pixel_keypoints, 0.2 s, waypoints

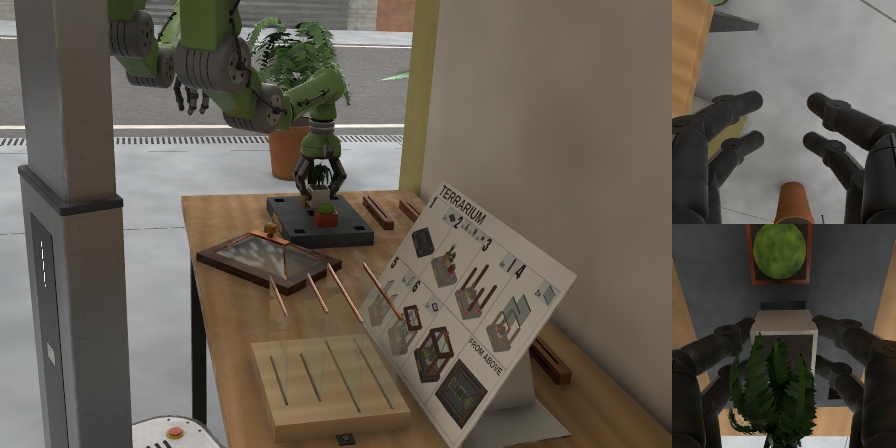R -42 -77 1827, -6 93 36, -96 5 -28, 39, tips 18 -27 146, 18 28 146, -18 28 146, -18 -27 146. L -399 -323 2094, -6 93 35, -62 -31 72, 33, tips 18 25 146, 18 -24 147, -18 -24 147, -18 25 147. Base. Camera 672, 6 -93 -36

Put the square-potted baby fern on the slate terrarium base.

R484386502490457501473457503t500516495i500476492m500476492r500524492 L356260500350322502362328499t500501500i500500500m500500500r500500500 B500500500
